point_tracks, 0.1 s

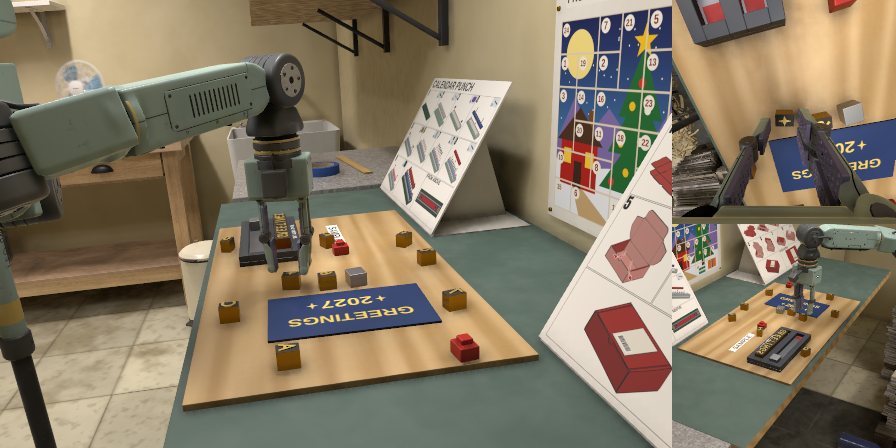R -68 49 781, 7 96 28, 99 -4 -10, 34. Camera 1177, -7 -96 -28
0: (278.9, 174.7, 0.747)
1: (268.8, 257.8, 0.784)
2: (306.0, 256.4, 0.778)

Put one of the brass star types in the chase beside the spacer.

0: (280.5, 183.3, 0.750)
1: (270.4, 265.6, 0.787)
2: (307.4, 264.2, 0.781)
